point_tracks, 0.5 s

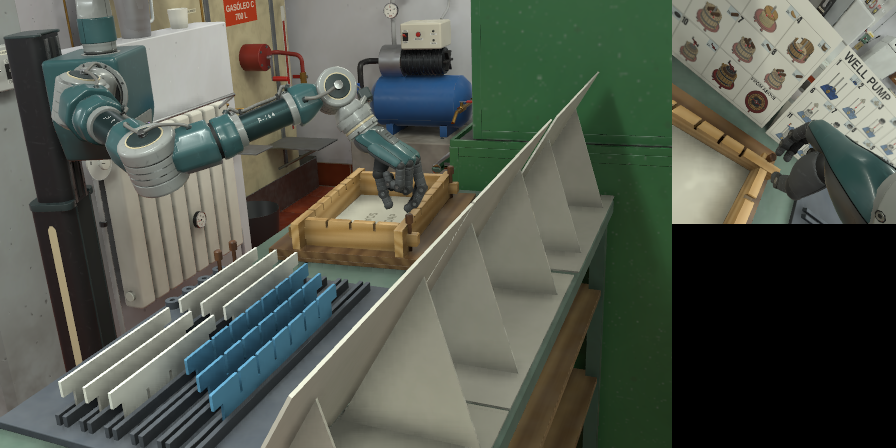R 110 -38 1372, 6 94 33, 93 7 -36, 22, tips 15 28 125, 24 65 126, 6 65 126, -10 40 66, -22 39 60. Base. Camera 551, -7 -94 -34
0: (396.1, 133.4, 1.333)
1: (386.7, 200.2, 1.380)
2: (410.0, 201.7, 1.364)
3: (0.015, 0.028, 0.125)
4: (0.024, 0.065, 0.126)
5: (0.006, 0.065, 0.126)
6: (-0.010, 0.040, 0.066)
7: (-0.022, 0.039, 0.060)
base: (0.000, 0.000, 0.000)

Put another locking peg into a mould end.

0: (324.7, 135.0, 1.303)
1: (318.2, 203.0, 1.352)
2: (341.1, 204.7, 1.335)
7: (-0.021, 0.039, 0.060)
